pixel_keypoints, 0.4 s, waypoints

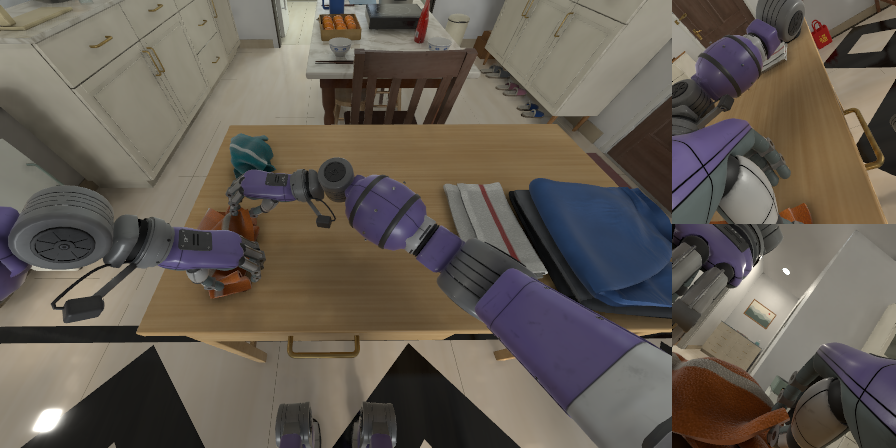R -204 -28 507, -67 43 60, -74 -39 -55, 9, tips 15 34 125, 21 58 126, 4 57 126, -13 59 122. L -178 99 417, -1 58 81, -94 27 -20, 46, tips 15 -16 125, 21 -77 125, 4 -78 125, -13 -78 122. Base. Head 0 54. Camera 1214, 0 -58 -81

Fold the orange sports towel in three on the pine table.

R434435501411483496402476505t503530487i499481492m501490496r500491500 L370532500383591501418574499t499500500i500500500m500500500r500500500 B500500500
